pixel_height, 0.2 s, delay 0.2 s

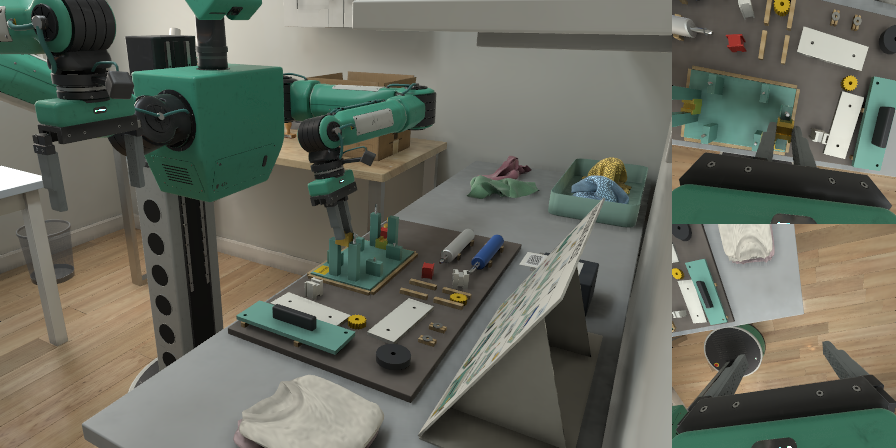R -314 212 685, 0 100 0, -51 0 -86, 110. L 18 415 1048, 23 96 -14, -52 0 -86, 23. Base. Camera 546, 0 36 93, 100 -1 0

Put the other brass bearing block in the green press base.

R099188334500500500500 L342239111500500500478 B500500500
